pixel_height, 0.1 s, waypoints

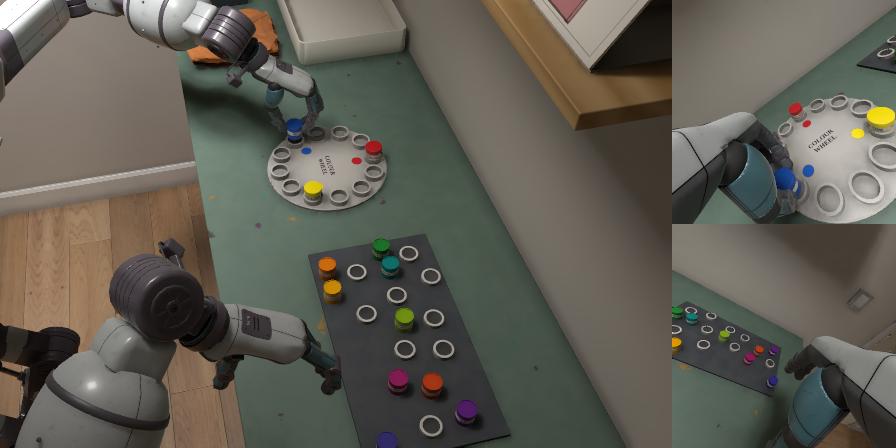R -80 861 495, 0 100 0, 100 0 6, 119, tips 21 -14 152, 30 130 154, 6 130 155. L -88 1020 1212, 0 100 0, -99 0 -15, 28, tips 21 -34 153, 34 -82 155, 9 -83 154. Base. Camera 1088, 0 74 67, 100 0 0

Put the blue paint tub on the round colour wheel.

R273376227 L292123064500501500484t501489497i499506499m500506498 B500500500
